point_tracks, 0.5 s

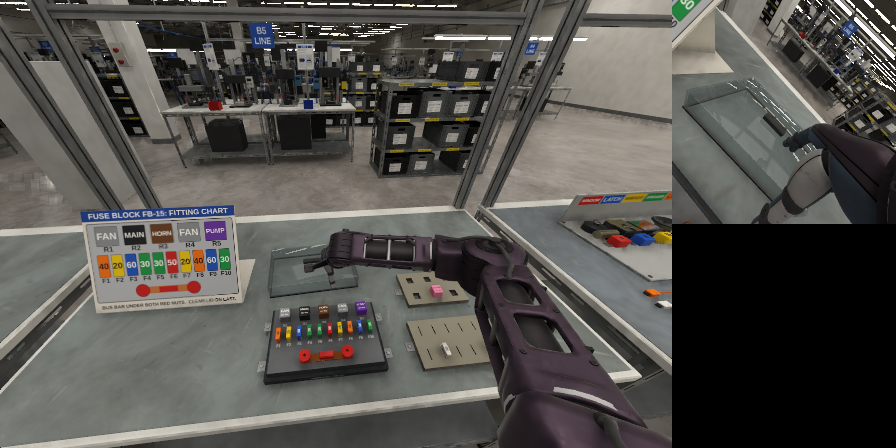R -21 144 656, 0 81 58, -25 -56 79, 81, tips 13 -11 103, 20 88 105, 5 90 105, -8 34 55, -18 33 50. Base. Head -14 35. Camera 605, 0 -81 -58
0: (327.0, 240.7, 0.586)
1: (332.1, 285.6, 0.616)
2: (324.2, 260.2, 0.695)
3: (0.013, -0.011, 0.103)
4: (0.020, 0.088, 0.105)
5: (0.005, 0.090, 0.105)
6: (-0.008, 0.034, 0.055)
7: (-0.018, 0.033, 0.050)
base: (0.000, 0.000, 0.000)
head: (-0.251, 0.619)

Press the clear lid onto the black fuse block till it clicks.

0: (327.6, 241.1, 0.580)
1: (332.6, 286.3, 0.611)
2: (324.6, 260.5, 0.690)
4: (0.019, 0.089, 0.104)
6: (-0.008, 0.034, 0.056)
base: (0.014, -0.001, 0.019)
head: (-0.253, 0.619)
